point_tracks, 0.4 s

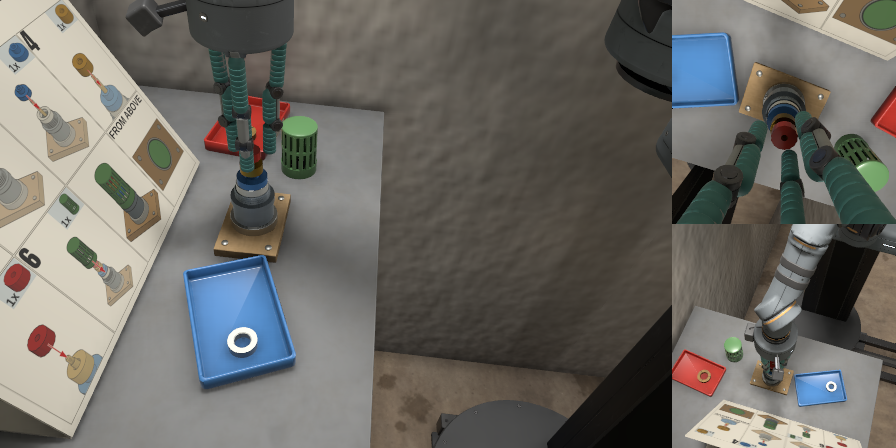R -101 -91 584, -7 71 70, -85 -41 33, 33. Base. Camera 485, 7 -71 -70
0: (242.7, 48.5, 0.500)
1: (267.1, 154.2, 0.575)
2: (231.7, 138.0, 0.593)
base: (0.000, 0.000, 0.000)

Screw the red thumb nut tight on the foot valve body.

0: (243.0, 48.1, 0.500)
1: (271.3, 142.9, 0.591)
2: (226.7, 149.1, 0.577)
